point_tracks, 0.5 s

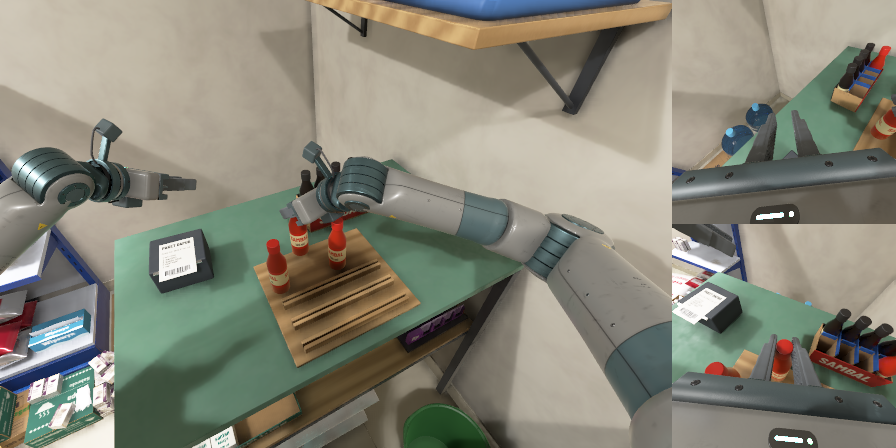R -100 -33 698, -55 11 83, 71 -47 53, 25. L -341 -91 690, 22 -11 97, 96 17 -20, 27. Base. Head -5 42. Camera 1461, 0 -74 -67
0: (317.2, 199.2, 0.599)
1: (282.9, 213.1, 0.686)
2: (298.4, 204.2, 0.710)
10: (137.1, 180.9, 0.574)
11: (191.6, 183.8, 0.685)
12: (173.4, 180.7, 0.695)
base: (0.000, 0.000, 0.000)
head: (-0.080, 0.730)

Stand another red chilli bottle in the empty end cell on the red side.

0: (323.9, 155.6, 0.562)
1: (297.0, 171.0, 0.665)
2: (304.9, 168.0, 0.674)
10: (136.9, 180.9, 0.573)
11: (191.4, 183.8, 0.685)
12: (173.2, 180.6, 0.694)
